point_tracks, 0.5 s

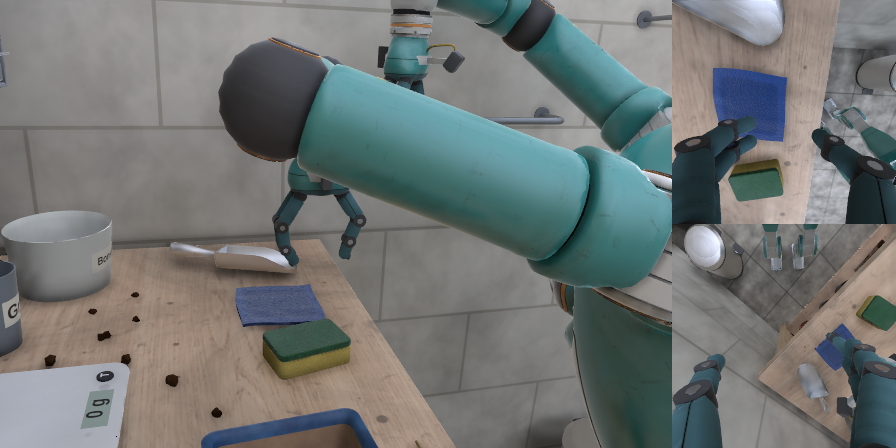R 100 -129 846, -4 95 32, -51 25 -82, 126, tips 0 -75 146, 12 74 147, -12 74 147. L -25 38 806, -4 95 32, 97 -5 25, 61, tips 0 40 146, 12 -38 147, -12 -38 147. Camera 380, 4 -95 -32
0: (407.4, 55.3, 0.808)
1: (419.5, 132.0, 0.906)
2: (379.8, 144.5, 0.786)
3: (0.000, -0.075, 0.146)
4: (0.012, 0.074, 0.147)
5: (-0.012, 0.074, 0.147)
10: (319.6, 168.3, 0.767)
11: (344.3, 247.9, 0.816)
12: (289.8, 251.2, 0.796)
13: (0.000, 0.040, 0.146)
14: (0.012, -0.038, 0.147)
15: (-0.012, -0.038, 0.147)

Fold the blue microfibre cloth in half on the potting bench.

10: (315.7, 191.2, 0.778)
11: (327.4, 269.3, 0.822)
12: (299.7, 271.2, 0.812)
13: (0.000, 0.015, 0.142)
14: (0.012, -0.017, 0.145)
15: (-0.012, -0.017, 0.145)
